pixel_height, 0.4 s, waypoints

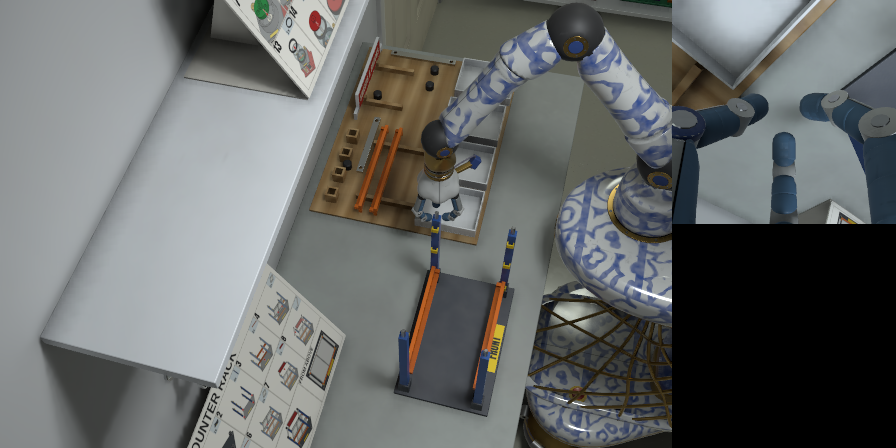R 98 1557 1026, -1 100 0, -2 0 -100, 26, tips 0 -21 146, 18 11 147, -18 10 147. Base. Camera 1684, -7 84 54, 100 8 0

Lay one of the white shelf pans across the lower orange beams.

R452219066500531499501t500501500i500500500m500500499 B500500500
